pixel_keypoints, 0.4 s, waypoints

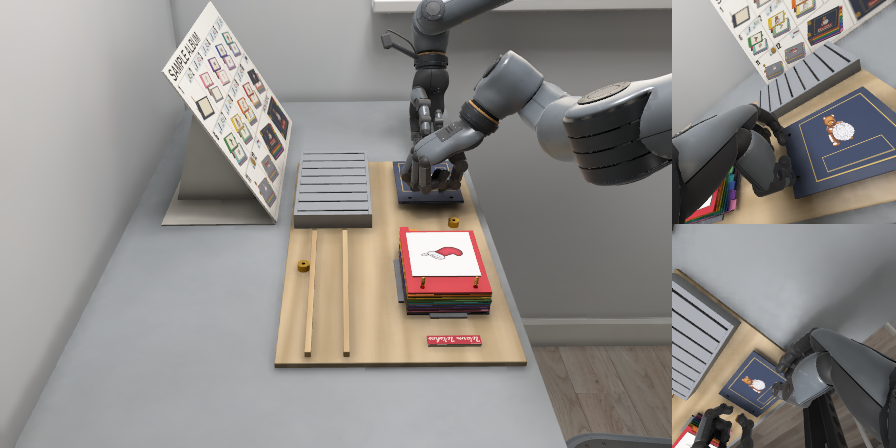R 166 -165 1243, 0 78 -62, 0 62 78, 14, tips 17 31 124, 25 62 125, 6 62 125, -13 40 66. L 162 -52 1113, 1 85 53, 98 -11 15, 6, tips 18 -31 108, 25 -62 109, 6 -44 75, -13 -40 67. Base. Camera 582, -1 -85 -53

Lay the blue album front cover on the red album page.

R582304500588359502586375498t500500500i500500500m500500500r500500500 L598369509599464508587467509t500500500i500500501m500500500r500500500 B500500500
